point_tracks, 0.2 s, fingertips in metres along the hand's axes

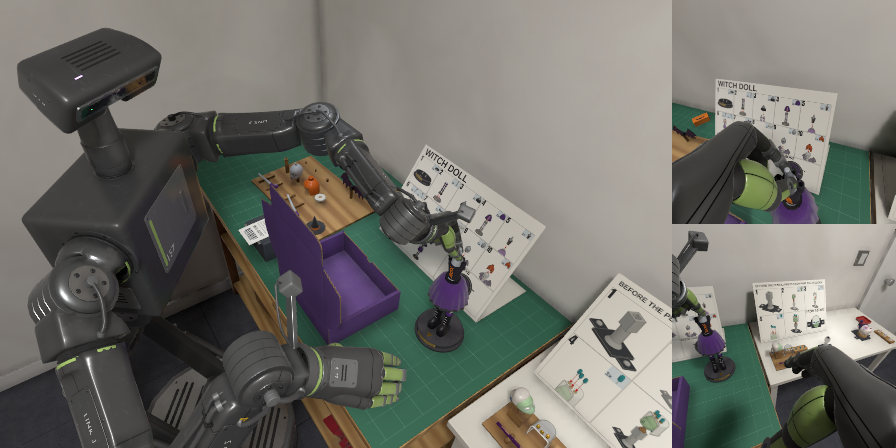R 33 212 666, 7 30 95, 99 7 -10, 96, tips 15 -12 123, 21 106 124, 4 106 125, -13 107 122, -28 104 102. L 256 60 914, 50 71 50, -30 68 -67, 0, tips 15 -39 124, 16 -59 125, 6 -45 63, -10 -43 56, -22 -41 51. Base. Camera 954, -1 -74 -68
0: (353.8, 362.0, 0.552)
1: (318.8, 357.8, 0.672)
2: (394.6, 365.1, 0.660)
3 thumb: (0.015, -0.012, 0.123)
4 index: (0.021, 0.106, 0.124)
5 middle: (0.004, 0.106, 0.125)
6 ring: (-0.013, 0.107, 0.122)
7 little: (-0.028, 0.104, 0.102)
10: (435.4, 210.1, 0.854)
11: (456.7, 255.1, 0.907)
12: (457.8, 248.2, 0.921)
13 thumb: (0.015, -0.039, 0.124)
14 index: (0.016, -0.059, 0.125)
15 middle: (0.006, -0.045, 0.063)
16 ring: (-0.010, -0.043, 0.056)
17 little: (-0.022, -0.041, 0.051)
base: (0.000, 0.000, 0.000)

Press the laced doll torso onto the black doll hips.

0: (353.9, 362.1, 0.552)
1: (318.8, 357.8, 0.672)
2: (394.6, 365.1, 0.661)
10: (435.2, 210.3, 0.855)
11: (456.5, 255.3, 0.908)
12: (457.6, 248.4, 0.921)
13 thumb: (0.017, -0.051, 0.119)
14 index: (0.018, -0.047, 0.121)
17 little: (-0.022, -0.041, 0.052)
